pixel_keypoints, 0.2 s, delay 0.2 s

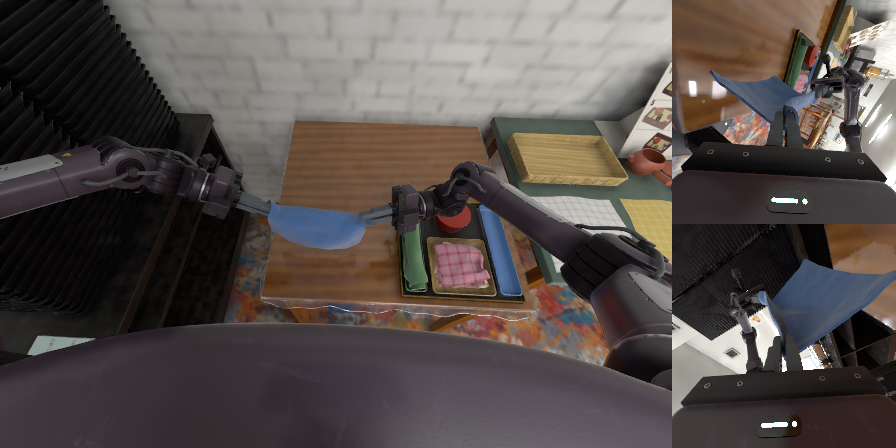R 69 -14 624, -97 21 -10, 12 80 59, 5. L -159 -34 604, 84 31 45, 54 -54 -64, 3. Base. Head 3 60. Camera 1432, 0 -50 -87

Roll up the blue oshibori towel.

R577477499529479497529494487 L374439485433464484427475491 B500500500
